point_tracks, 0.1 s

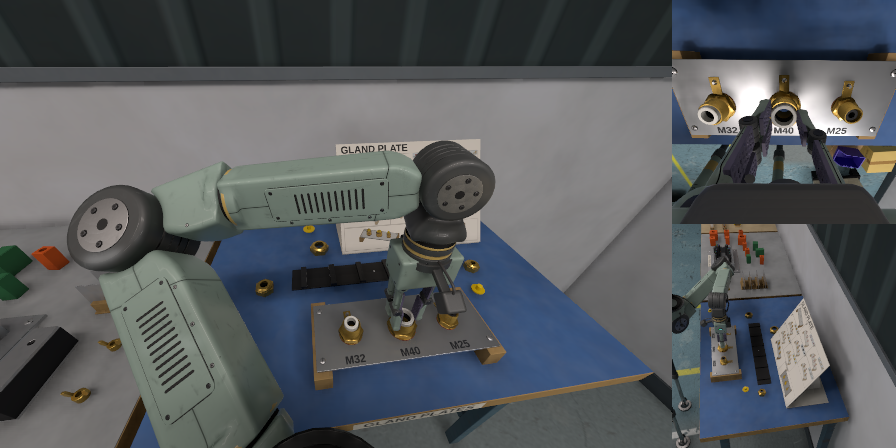R 121 151 388, 0 81 58, 99 -8 11, 31. Base. Camera 1322, 0 -81 -58
0: (420.3, 260.8, 0.318)
1: (390.7, 312.0, 0.385)
2: (418.8, 308.5, 0.390)
base: (0.000, 0.000, 0.000)

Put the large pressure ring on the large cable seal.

0: (419.5, 260.8, 0.318)
1: (386.3, 312.7, 0.384)
2: (423.1, 307.9, 0.391)
